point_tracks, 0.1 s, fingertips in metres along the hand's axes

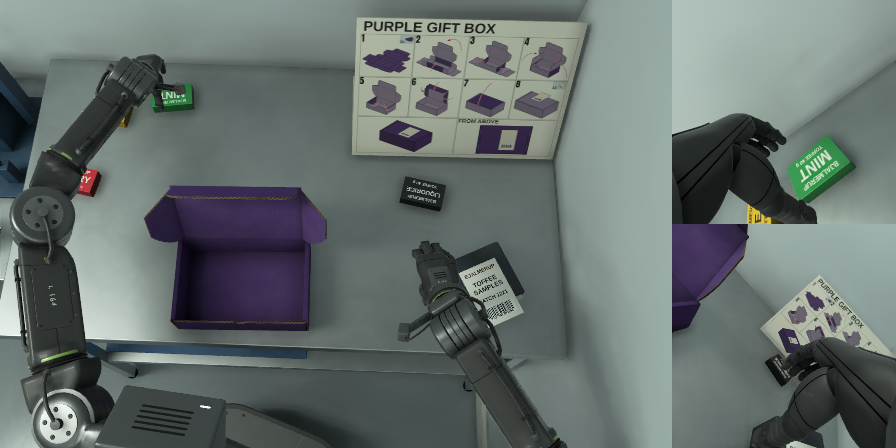R 150 92 1190, -3 18 98, -14 -97 18, 70, tips 13 -2 104, 18 80 105, 4 81 105, -10 81 102, -23 81 89. L -359 -279 1406, -1 35 94, 10 93 -35, 73, tips 12 3 104, 18 -82 105, 4 -82 105, -10 -82 103, -23 -81 89. Base. Camera 2160, 1 -34 -94
0: (433.1, 268.2, 1.072)
1: (425.9, 302.0, 1.183)
2: (417.3, 250.9, 1.198)
3 thumb: (0.013, -0.002, 0.104)
4 index: (0.018, 0.080, 0.105)
5 middle: (0.004, 0.081, 0.105)
6 ring: (-0.010, 0.081, 0.102)
7 little: (-0.023, 0.081, 0.089)
10: (144.6, 52.5, 1.294)
11: (159.8, 106.4, 1.390)
12: (159.1, 67.2, 1.422)
13 thumb: (0.012, 0.003, 0.104)
14 index: (0.018, -0.082, 0.105)
15 middle: (0.004, -0.082, 0.105)
16 ring: (-0.010, -0.082, 0.103)
17 little: (-0.023, -0.081, 0.089)
base: (0.000, 0.000, 0.000)

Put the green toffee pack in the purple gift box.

0: (432.7, 268.7, 1.072)
1: (425.5, 302.5, 1.182)
2: (416.9, 251.1, 1.197)
7 little: (-0.023, 0.082, 0.089)
10: (144.1, 52.7, 1.293)
11: (159.3, 106.5, 1.390)
12: (158.6, 67.3, 1.421)
17 little: (-0.023, -0.082, 0.089)
base: (0.015, 0.004, -0.020)
